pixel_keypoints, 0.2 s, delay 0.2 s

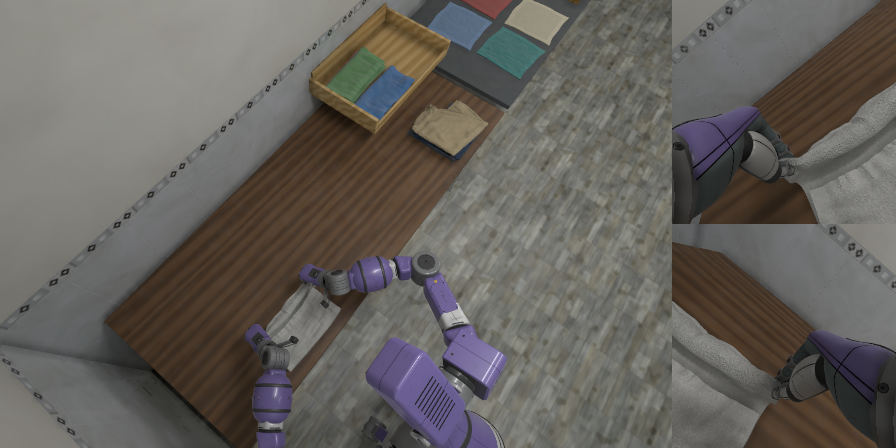R -106 219 1523, -10 35 93, -85 -52 10, 0, tips 17 37 126, 23 52 126, 8 52 127, -13 47 122. L -268 401 1438, -9 34 93, 72 67 -18, 0, tips 15 -37 125, 22 -51 126, 4 -51 126, -12 -47 122. Base. Camera 1583, 2 -41 -91

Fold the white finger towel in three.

R479583498478594499476592498t503539482i496479491m497488493r500501500 L429671499t504467484i498521490m501509494r500500500
